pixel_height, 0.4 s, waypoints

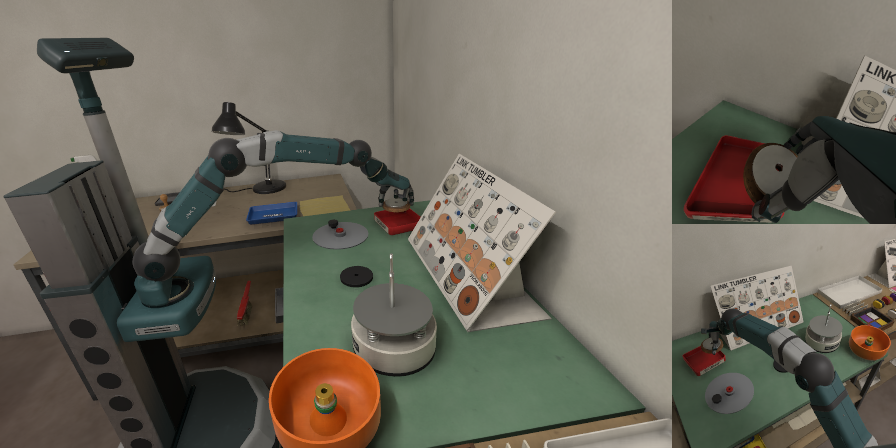R 159 475 1092, 2 95 31, 100 1 -8, 57, tips 15 -3 125, 15 94 126, 6 44 63. Camera 575, -4 44 90, 100 8 0

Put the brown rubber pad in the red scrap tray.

R396207065500495499484t501516501i501484501m500500500
